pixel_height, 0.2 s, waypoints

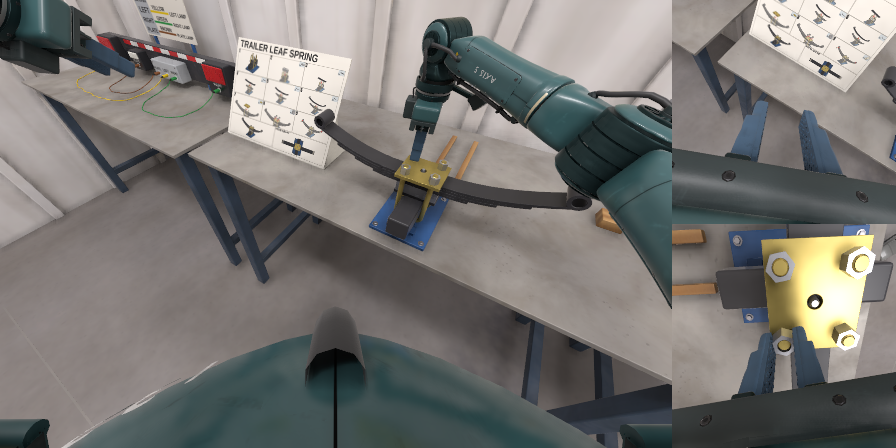R 182 324 510, -1 100 -2, -37 -2 -93, 18. L -335 129 435, 14 66 74, 98 0 -18, 32. Base. Head 0 48. Camera 481, 0 74 67, 100 0 0

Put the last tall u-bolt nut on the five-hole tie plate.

R416151155500499499509 L112065351500500500500 B501500500 E500499
